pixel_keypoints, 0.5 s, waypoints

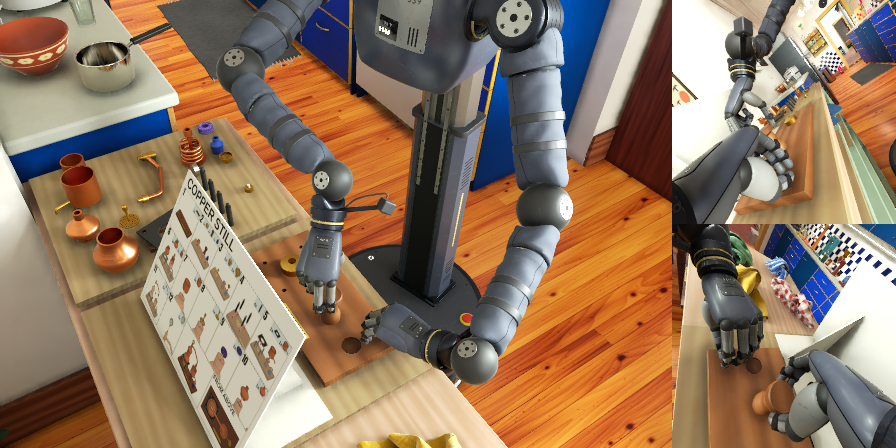R -12 136 1101, 0 72 70, -21 68 -70, 38, tips 13 17 124, 24 70 125, 5 70 125, -10 42 56, -22 41 51. L 86 203 1103, -38 39 84, 65 76 -7, 2, tips 15 -40 123, 21 -56 125, 4 -56 126, -12 -57 122, -27 -59 109. Base. Camera 1758, 0 -72 -70

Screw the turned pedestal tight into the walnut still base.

R492544500496596495489623504t505535490i497482495m500484494r500500500l501499500 L575642510552679509537652510t498523504i500499501m500500500r500499500l499500500 B500500500
